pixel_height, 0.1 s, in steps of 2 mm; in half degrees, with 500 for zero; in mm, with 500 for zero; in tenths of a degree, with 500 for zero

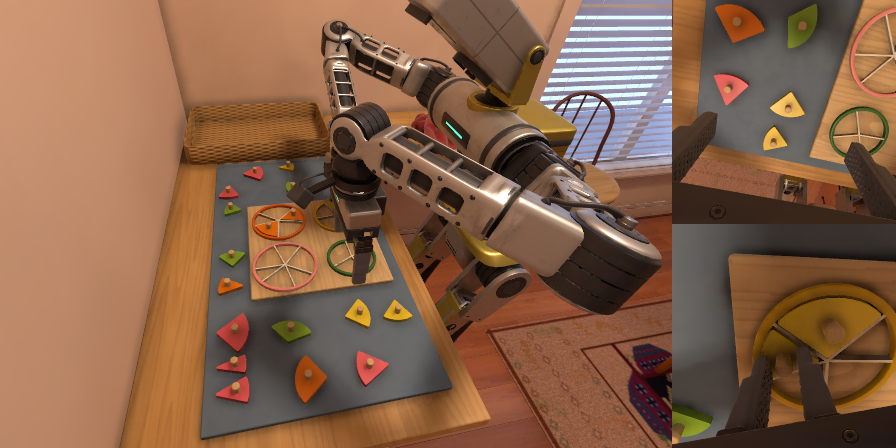R 26 608 794, -11 99 -6, 47 0 -88, 22. L 40 420 420, 0 100 0, -22 0 98, 110. Base. Camera 1497, 3 66 75, 100 -4 0

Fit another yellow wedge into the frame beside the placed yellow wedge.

R335199446 B500500500
